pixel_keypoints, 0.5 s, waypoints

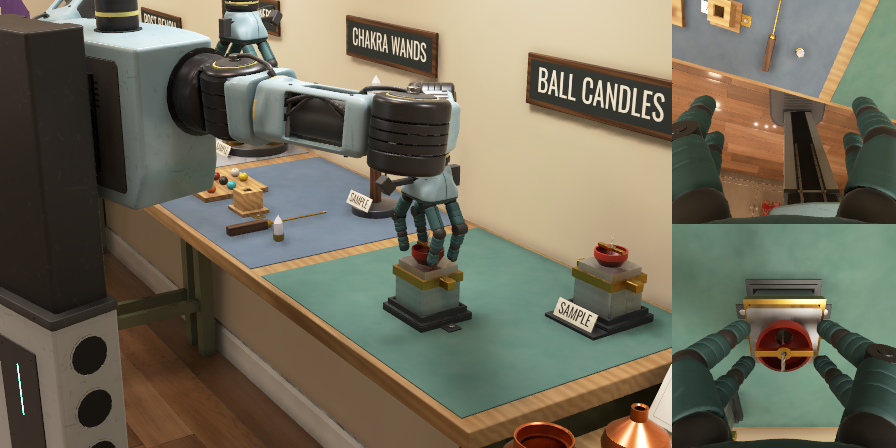R 140 36 1513, 1 94 33, -52 -28 81, 56, tips 19 -36 131, 19 36 131, -19 36 131, -19 -36 131. L -163 -248 1776, 1 94 33, 73 22 -65, 112, tips 19 66 131, 19 -66 131, -19 -66 131, -19 66 131. Camera 643, -1 -94 -33

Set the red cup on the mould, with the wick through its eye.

R593386492607510491576489494t500500500i500501500m500501500r500499500 L406192500433300500385286500
